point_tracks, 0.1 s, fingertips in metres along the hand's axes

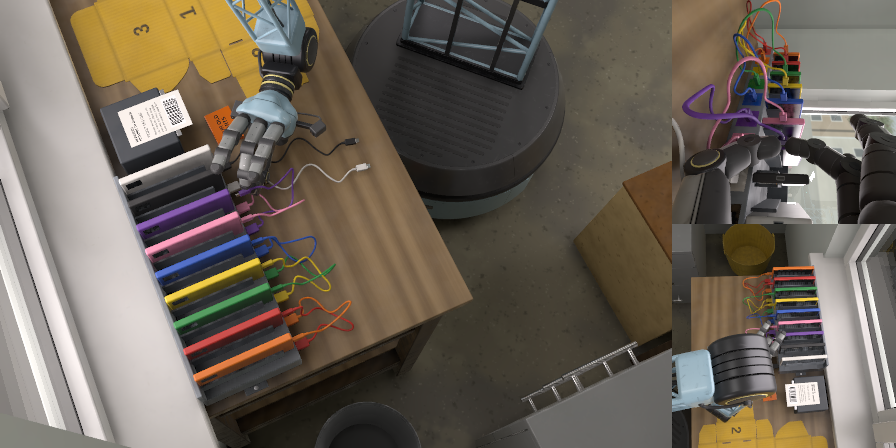R -152 -61 1317, -25 92 -29, -4 -31 -95, 4, tips 0 -16 159, 30 95 176, 0 11 161, -30 94 176. Camera 2052, 0 -34 -94
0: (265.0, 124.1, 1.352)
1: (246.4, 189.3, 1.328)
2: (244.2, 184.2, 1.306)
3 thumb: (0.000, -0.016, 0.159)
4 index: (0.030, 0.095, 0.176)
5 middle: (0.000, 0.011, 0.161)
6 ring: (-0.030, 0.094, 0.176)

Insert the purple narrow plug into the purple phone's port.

0: (263.7, 125.2, 1.351)
1: (244.9, 190.0, 1.326)
2: (243.0, 185.8, 1.307)
3 thumb: (0.000, -0.006, 0.152)
4 index: (0.030, 0.094, 0.176)
5 middle: (0.000, -0.005, 0.151)
